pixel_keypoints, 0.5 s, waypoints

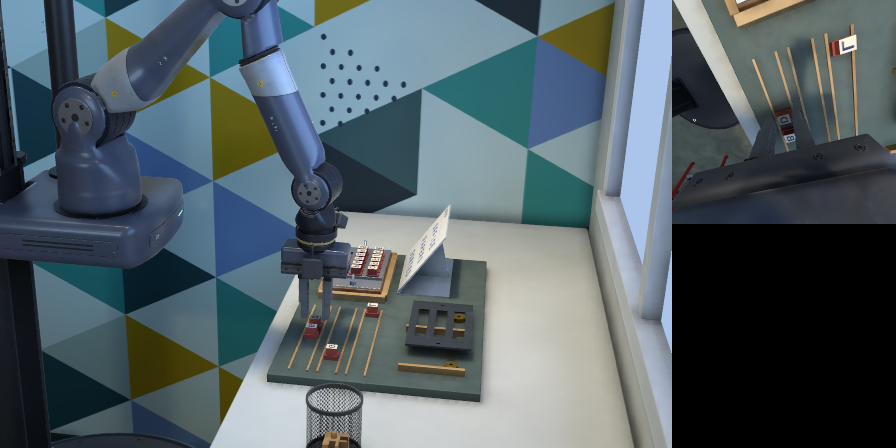R -35 147 1680, -2 93 36, 99 8 -14, 25. Base. Camera 785, 2 -93 -36

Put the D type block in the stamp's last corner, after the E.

R479539502 B500500500
